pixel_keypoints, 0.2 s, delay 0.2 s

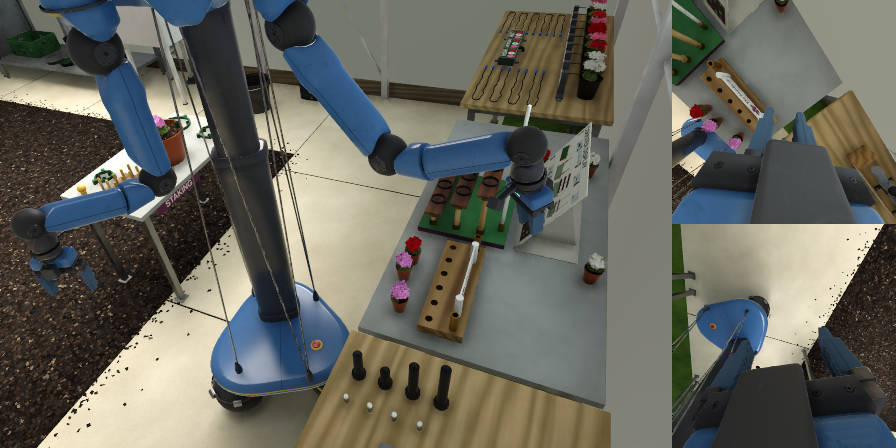R -701 167 1220, 8 75 66, -99 13 -3, 94. L 435 -3 1021, 33 65 69, 30 62 -73, 30. Base. Camera 1097, -8 -75 -66

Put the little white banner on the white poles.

R216545500 L677461550685521551670502548 B501500500
